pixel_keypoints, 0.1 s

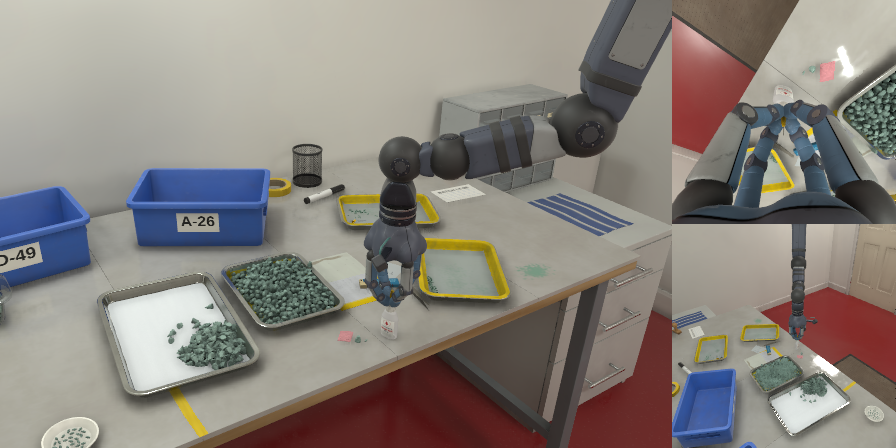R 95 125 1094, -2 89 45, -42 -42 81, 2, tips 0 -10 146, 9 -1 147, 0 8 146, -9 0 146. Base. Camera 1427, 2 -90 -44

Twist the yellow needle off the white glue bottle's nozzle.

R559514500557610502551603498t500510494i482501489m500483490r518500489 B500500500
